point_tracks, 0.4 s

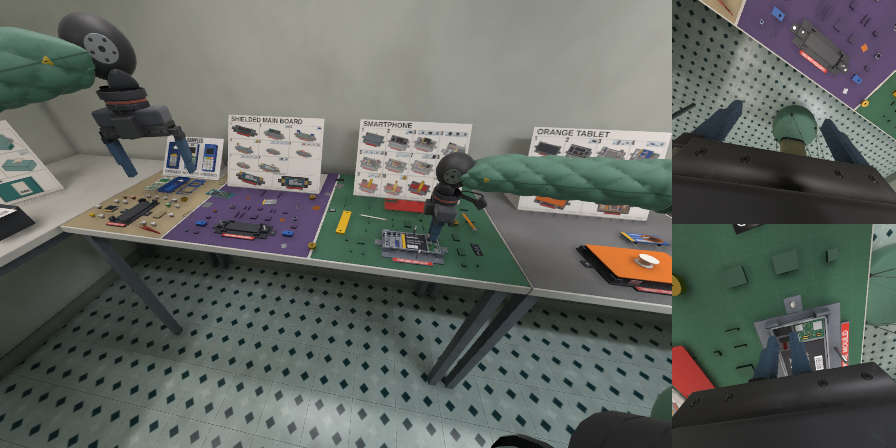R 296 31 685, 0 79 61, -18 60 -78, 16. L -386 -122 494, 0 79 61, 98 -10 14, 110. Base. Camera 486, 0 -79 -61
0: (443.6, 199.7, 0.611)
1: (431.0, 229.5, 0.699)
2: (432.8, 237.1, 0.671)
10: (129.6, 107.5, 0.421)
11: (191.7, 165.7, 0.503)
12: (127.3, 169.8, 0.485)
base: (0.000, 0.000, 0.000)

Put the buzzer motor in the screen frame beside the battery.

0: (442.6, 199.9, 0.612)
1: (430.2, 229.9, 0.698)
2: (431.9, 237.0, 0.672)
10: (129.5, 107.5, 0.420)
11: (191.7, 165.6, 0.503)
12: (127.2, 169.8, 0.485)
